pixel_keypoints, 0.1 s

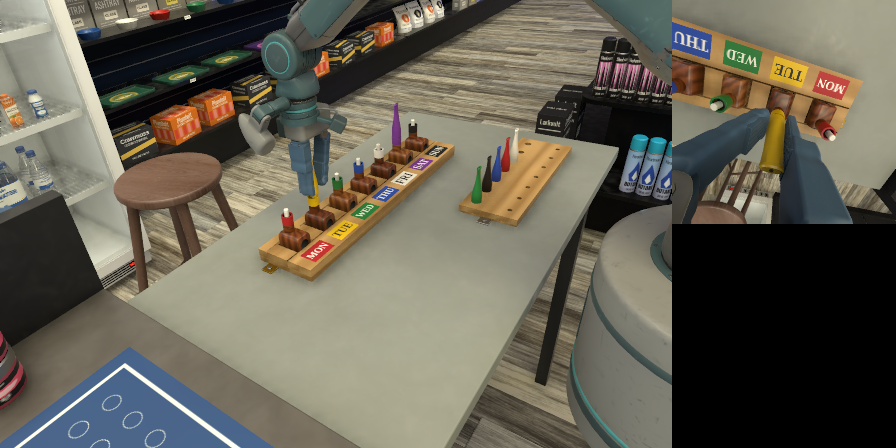R -51 -69 935, 8 85 53, -60 47 -65, 19. Base. Camera 559, -8 -83 -55

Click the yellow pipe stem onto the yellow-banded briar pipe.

R465361506475447499469454513 B500500500
